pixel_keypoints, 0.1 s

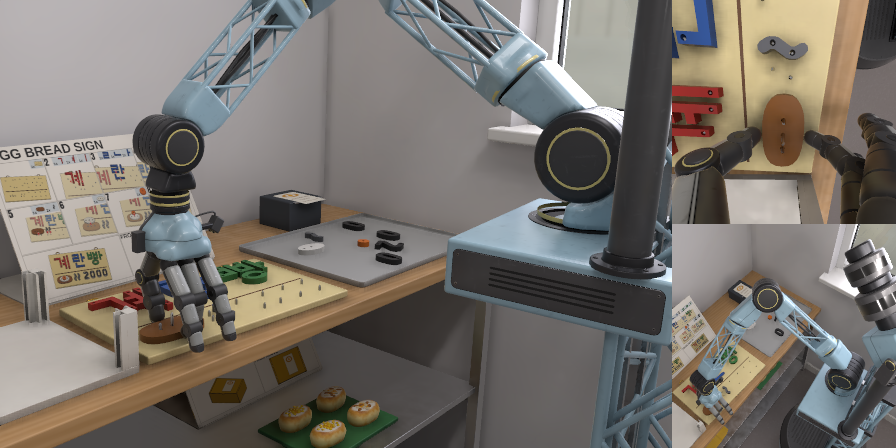R -259 148 1181, -3 97 26, 73 20 -65, 58, tips 0 -43 176, 30 103 172, 0 38 178, -30 102 172. Camera 490, 3 -97 -25

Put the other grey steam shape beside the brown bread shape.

R338506503325604504356626501t500497500i500508496m500503500r500507496
